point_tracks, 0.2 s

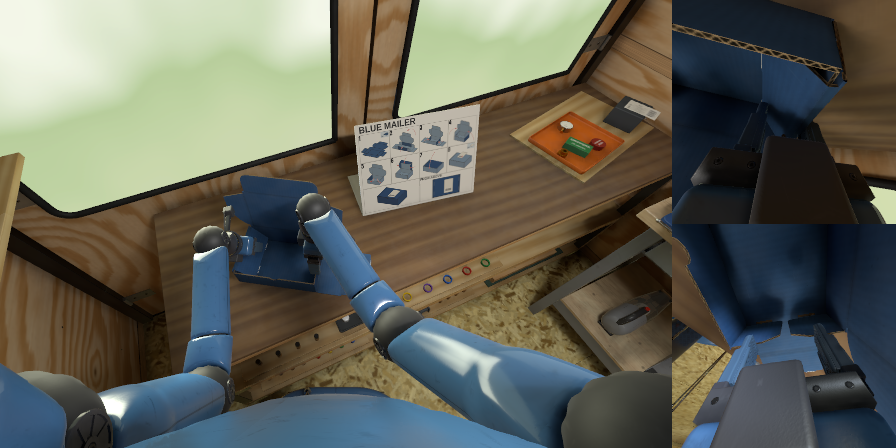R -52 94 876, 0 56 83, 13 -82 56, 80. L -259 69 929, 14 12 98, -99 -7 15, 45. Base. Head 0 56. Camera 860, 0 -56 -83
0: (314.6, 233.2, 0.777)
1: (313.8, 271.5, 0.848)
2: (319.6, 240.8, 0.904)
10: (231.3, 243.5, 0.811)
11: (239.8, 244.7, 0.934)
12: (260.0, 246.5, 0.924)
base: (0.000, 0.000, 0.000)
head: (0.000, 0.977)

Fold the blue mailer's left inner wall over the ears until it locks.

0: (315.2, 234.8, 0.785)
1: (314.4, 273.3, 0.854)
2: (320.3, 242.6, 0.912)
10: (231.6, 243.3, 0.813)
11: (239.8, 244.6, 0.936)
12: (260.0, 246.4, 0.927)
